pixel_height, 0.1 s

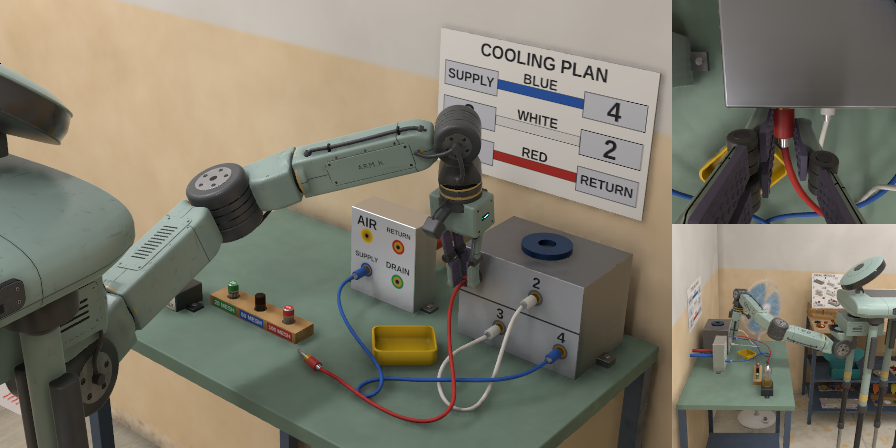R 200 787 1515, 11 99 13, 75 1 -66, 14. Base. Camera 917, 0 42 91, 100 0 0

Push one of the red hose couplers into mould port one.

R465274128501500498486 B500500500
